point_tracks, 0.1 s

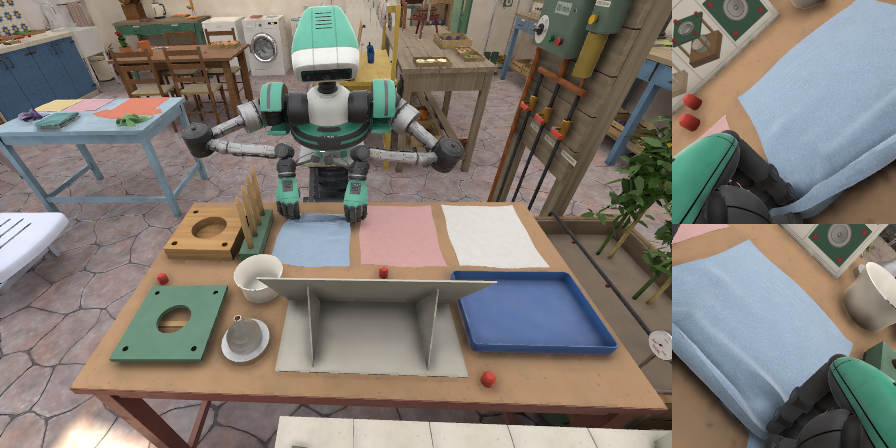R -139 -30 1113, 5 73 68, 7 68 -73, 0, tips 16 39 124, 20 51 126, 4 48 126, -12 47 121, -28 49 109. L 49 -19 1089, 2 73 68, 16 -68 72, 0, tips 15 -39 124, 21 -51 126, 4 -49 126, -12 -47 122, -28 -49 110. Base. Camera 696, -3 -77 -63
0: (290.4, 186.9, 1.031)
1: (295.4, 212.6, 1.120)
2: (295.3, 216.4, 1.106)
3: (0.016, 0.039, 0.124)
4: (0.020, 0.051, 0.126)
5: (0.004, 0.048, 0.126)
6: (-0.012, 0.047, 0.121)
7: (-0.028, 0.049, 0.109)
10: (349.9, 189.6, 1.007)
11: (349.7, 215.7, 1.096)
12: (348.9, 219.5, 1.082)
13: (0.015, -0.039, 0.124)
14: (0.021, -0.051, 0.126)
15: (0.004, -0.049, 0.126)
16: (-0.012, -0.047, 0.122)
17: (-0.028, -0.049, 0.110)
base: (0.000, 0.000, 0.000)

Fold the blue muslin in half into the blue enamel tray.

0: (290.7, 187.0, 1.033)
1: (295.6, 212.7, 1.122)
2: (295.4, 216.7, 1.106)
3: (0.015, 0.034, 0.124)
4: (0.021, 0.061, 0.128)
5: (0.003, 0.063, 0.128)
6: (-0.013, 0.061, 0.123)
7: (-0.032, 0.064, 0.112)
10: (350.0, 189.7, 1.009)
11: (349.9, 215.6, 1.099)
12: (348.9, 220.0, 1.082)
13: (0.015, -0.033, 0.123)
14: (0.022, -0.061, 0.127)
15: (0.003, -0.063, 0.127)
16: (-0.013, -0.063, 0.124)
17: (-0.031, -0.063, 0.113)
